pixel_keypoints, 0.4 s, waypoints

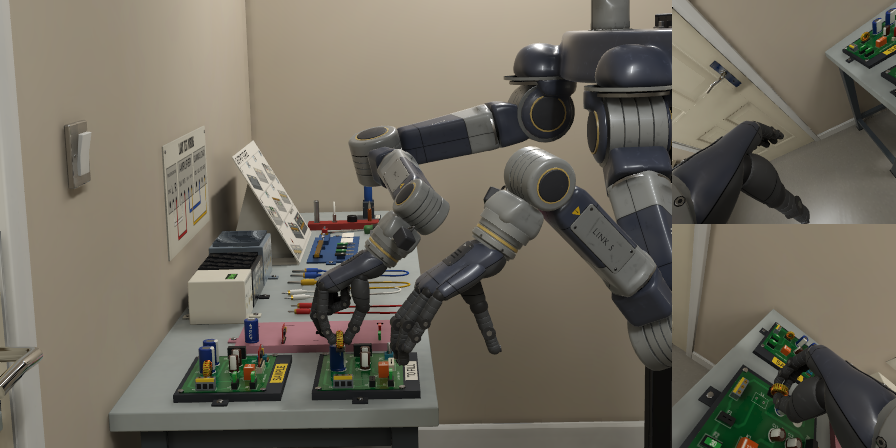R 5 173 1739, -6 99 12, -100 -6 1, 8, tips 15 35 124, 24 57 125, 7 58 125, -10 43 56, -22 42 51. L 137 153 1379, 4 99 17, 99 -6 12, 96, tips 15 12 123, 21 -106 124, 4 -106 125, -13 -107 122, -28 -104 102. Base. Camera 1339, -3 -99 -17

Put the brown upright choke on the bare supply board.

R509579498511693498497692499t501510496i499495498m499494497r500500500l500500500 L607540500655677500563687500 B500500500
